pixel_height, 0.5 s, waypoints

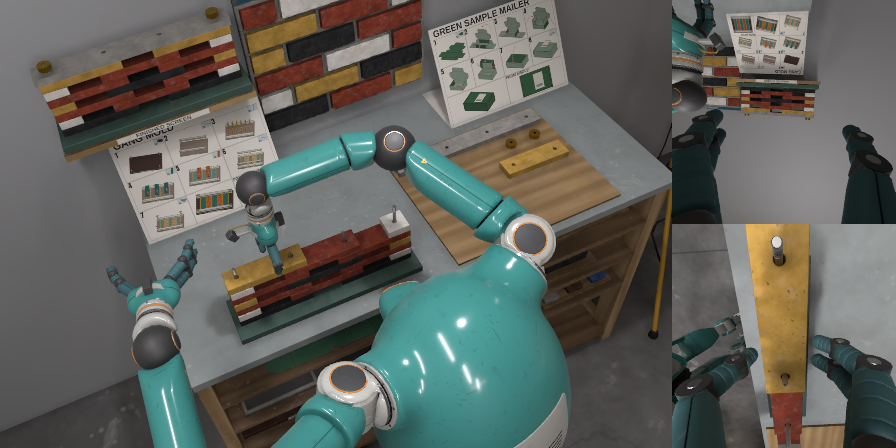R -271 1223 958, -1 100 1, -40 -1 92, 59, tips 0 -38 145, 12 38 147, -12 38 147. L -437 960 760, -27 24 93, -96 0 -28, 126, tips 0 75 145, 12 -74 147, -12 -74 147. Base. Camera 1421, -8 76 65, 99 10 0

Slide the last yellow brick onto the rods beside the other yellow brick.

R298217241500501500514t500493501i500506500m500506500 L152261460500500500500
